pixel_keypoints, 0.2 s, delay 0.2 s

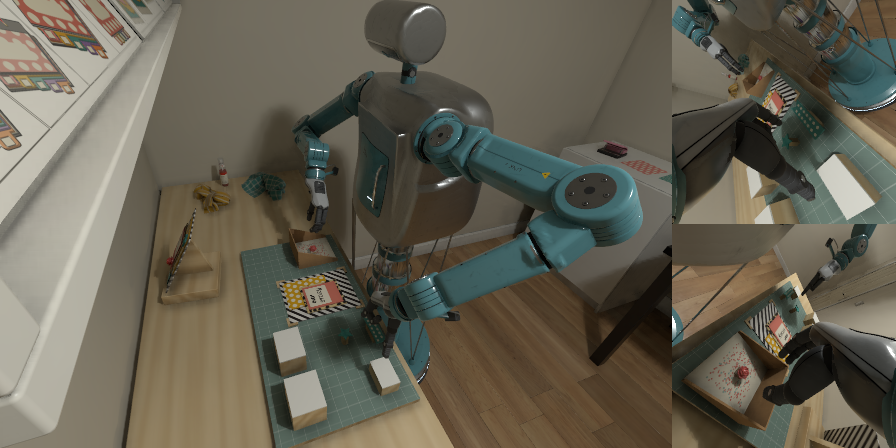R -75 -3 1052, -32 83 47, 33 56 -76, 50, tips 15 14 124, 21 79 125, 4 79 125. L 88 245 754, -28 86 42, 33 50 -80, 72, tips 15 12 123, 16 -105 124, 6 -43 74. Base. Camera 1550, 3 -81 -59

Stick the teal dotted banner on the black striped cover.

R487448500473487504479507497t500500500i500500500m500500500 L562583565552662572535616567t500500500i500499500m500500500 B500500500
